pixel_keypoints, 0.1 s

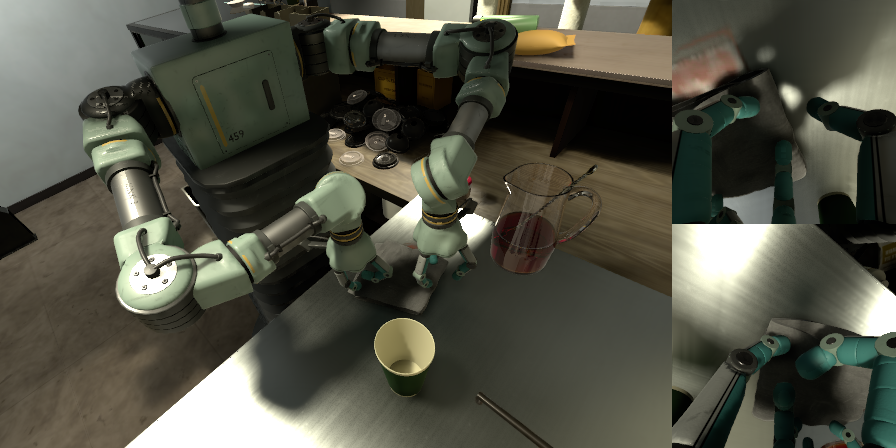R 46 123 714, 17 70 69, 68 -59 44, 11, tips 0 -2 148, 17 10 109, -17 10 108. L 211 97 697, 20 72 67, 91 12 -40, 50, tips 0 32 146, 29 -17 146, -28 -17 147. Camera 1519, -15 -72 -68

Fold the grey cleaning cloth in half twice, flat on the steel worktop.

R510524485513591485524573489t500499501i500500500m500500500 L604496489614564500588558484t500488500i490506500m511507499
